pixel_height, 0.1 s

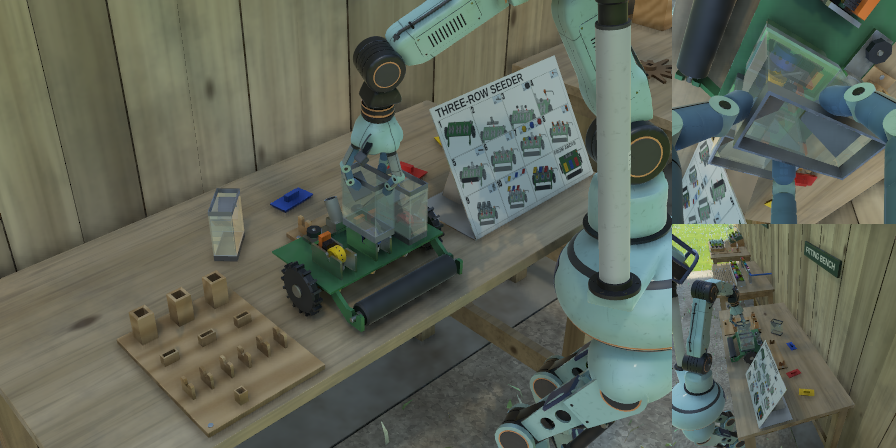R 45 820 1401, -3 99 14, -64 -12 76, 50, tips 0 -30 145, 30 17 146, -29 17 146. Base. Camera 1054, -2 55 84, 100 4 0

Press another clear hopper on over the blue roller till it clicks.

R375182231500500500485t500527488i461480476m539482477 B500500500
